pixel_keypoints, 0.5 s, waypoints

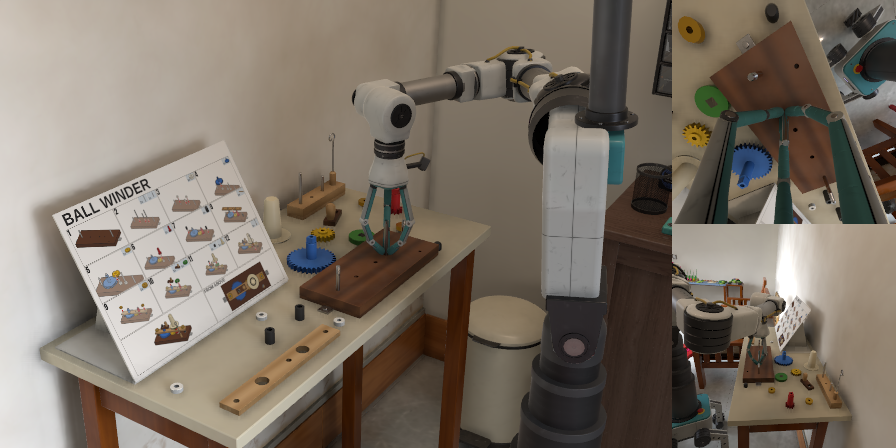R 102 48 1842, 0 91 43, -6 42 -90, 4, tips 0 -7 199, 7 4 199, -8 4 200. Base. Camera 869, 1 -90 -43

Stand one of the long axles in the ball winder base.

R551453500549529501549539499t500497500i501501500m498501500 B500500500
